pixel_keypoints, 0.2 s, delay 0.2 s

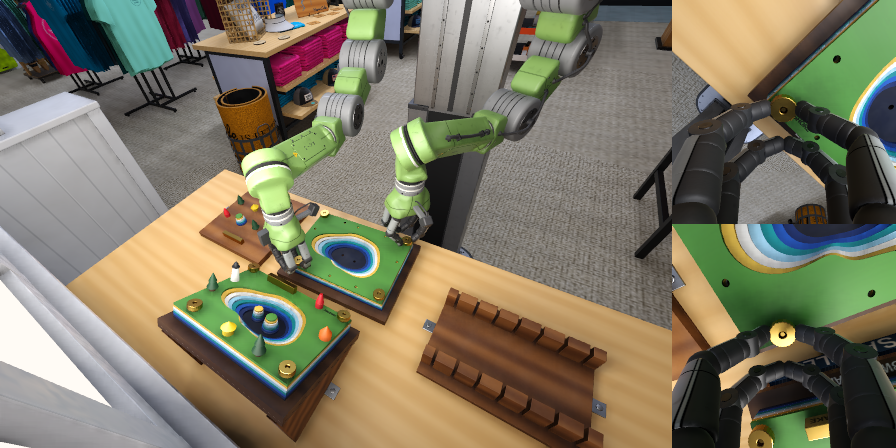R -102 92 706, 7 72 69, 62 51 -59, 17, tips 18 -17 146, 18 16 146, -18 5 141, -18 -5 142. L 165 24 734, 9 67 74, -96 26 -12, 19, tips 19 16 147, 18 -18 147, -18 -6 143, -18 6 143. Base. Camera 622, -10 -70 -71

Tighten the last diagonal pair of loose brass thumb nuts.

R445502503454551498456561509t500535480i499456470m500469479r500531478 L572459501563513505572512497t500477489i500535482m500521489r500480488 B500500500
